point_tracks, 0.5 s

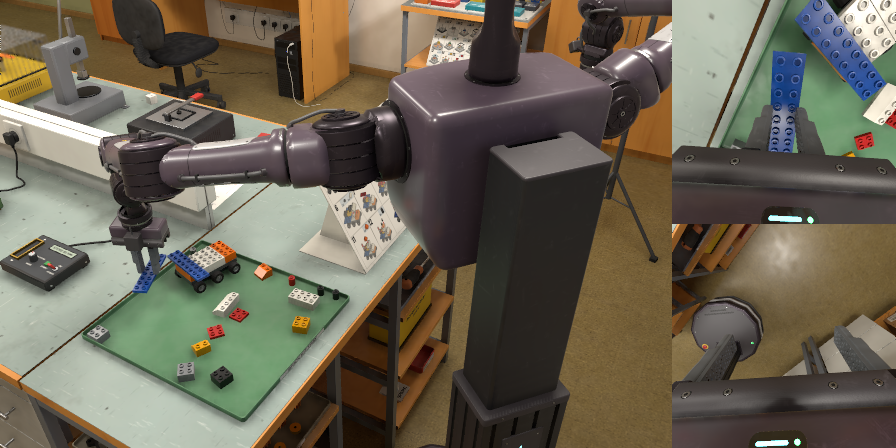R 578 -246 1494, 3 82 57, 95 -21 25, 110. L -411 95 1405, 2 82 57, 99 5 -11, 24. Base. Camera 970, -3 -82 -57
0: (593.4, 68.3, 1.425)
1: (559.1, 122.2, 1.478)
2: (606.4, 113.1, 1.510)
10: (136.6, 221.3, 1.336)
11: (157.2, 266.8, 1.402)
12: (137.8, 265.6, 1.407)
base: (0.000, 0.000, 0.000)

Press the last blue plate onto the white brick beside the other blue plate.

0: (593.4, 68.5, 1.426)
1: (559.0, 122.4, 1.478)
2: (606.3, 113.3, 1.511)
10: (179.0, 197.5, 1.382)
11: (191.6, 240.5, 1.456)
12: (183.5, 243.9, 1.446)
